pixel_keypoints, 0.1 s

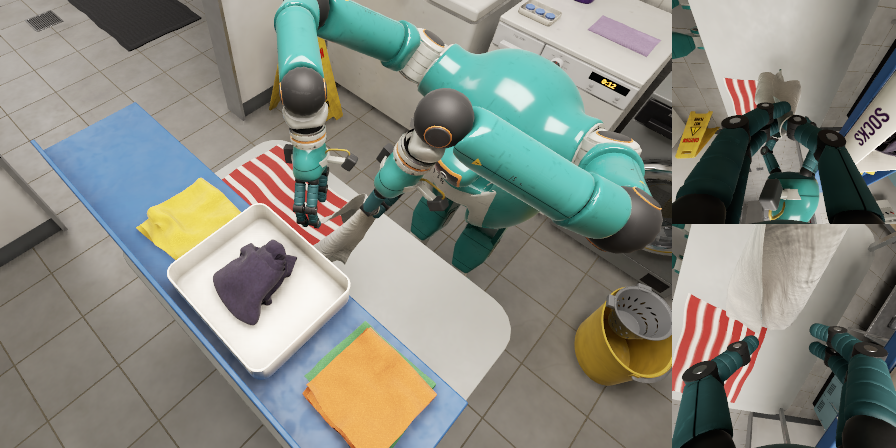R -37 -31 805, 5 73 68, -26 67 -70, 56, tips 0 -37 146, 12 36 146, -12 36 147. L 63 -28 718, -29 43 85, -67 55 -51, 0, tips 0 1 145, 12 -1 145, -12 -6 149. Base. Camera 1809, 2 -55 -83

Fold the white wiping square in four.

R472387494484448497472489492t500499500i500500500m500500500 L566416500532479500539470500t500471479i500521487m500529482 B500500500
